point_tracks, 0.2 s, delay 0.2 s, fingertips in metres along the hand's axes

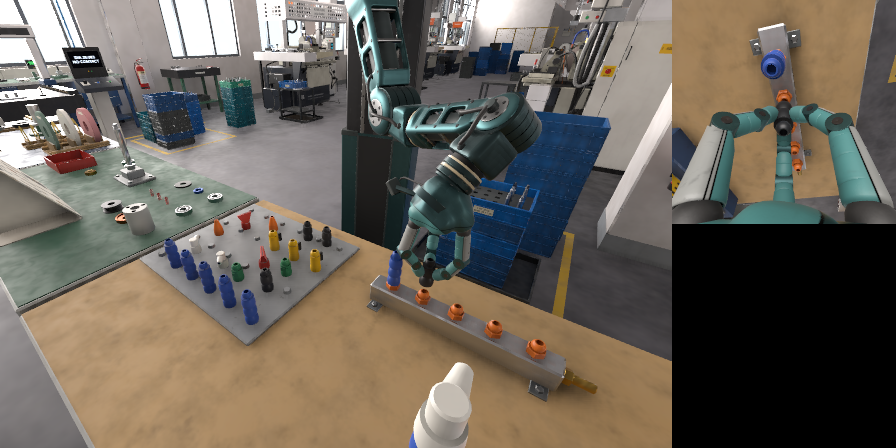R 158 74 508, 0 85 52, 98 -11 19, 15, tips 0 -16 151, 14 8 151, -14 8 152. Base. Camera 438, -1 -85 -52
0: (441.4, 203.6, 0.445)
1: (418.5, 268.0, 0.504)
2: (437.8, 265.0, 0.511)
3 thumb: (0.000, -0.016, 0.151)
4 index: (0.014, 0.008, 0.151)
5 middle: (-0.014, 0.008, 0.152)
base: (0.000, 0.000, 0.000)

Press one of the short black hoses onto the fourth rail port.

0: (440.3, 204.8, 0.446)
1: (422.1, 268.3, 0.507)
2: (433.4, 266.5, 0.511)
3 thumb: (0.000, 0.001, 0.142)
4 index: (-0.006, -0.004, 0.138)
5 middle: (0.007, -0.006, 0.138)
